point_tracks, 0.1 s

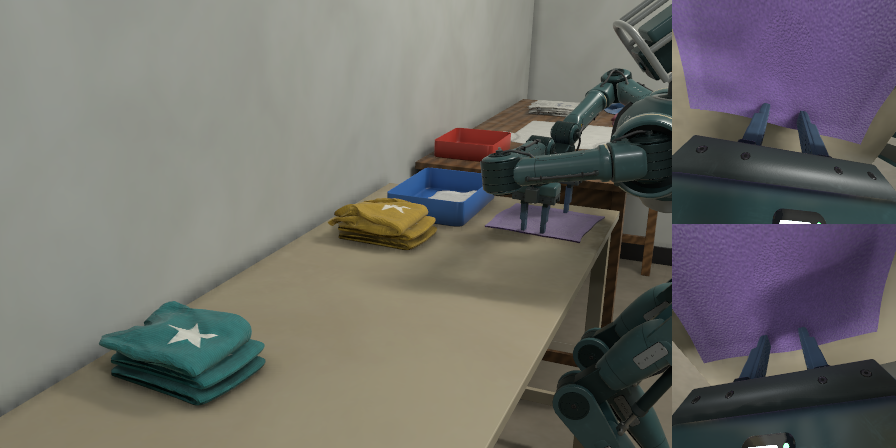R 617 -48 2344, -3 96 28, -86 -17 48, 41. L 510 7 2171, 0 94 34, 86 17 -48, 39. Base. Camera 676, 0 -95 -30
0: (560.6, 163.9, 2.310)
1: (566.8, 207.7, 2.329)
2: (545.4, 204.3, 2.358)
10: (536.1, 181.3, 2.131)
11: (543.6, 227.8, 2.157)
12: (521.3, 223.8, 2.186)
base: (0.000, 0.000, 0.000)

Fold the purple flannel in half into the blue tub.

0: (560.5, 164.9, 2.311)
1: (566.2, 208.6, 2.331)
2: (545.8, 205.4, 2.358)
10: (536.0, 182.8, 2.132)
11: (543.4, 229.2, 2.159)
12: (521.2, 225.2, 2.187)
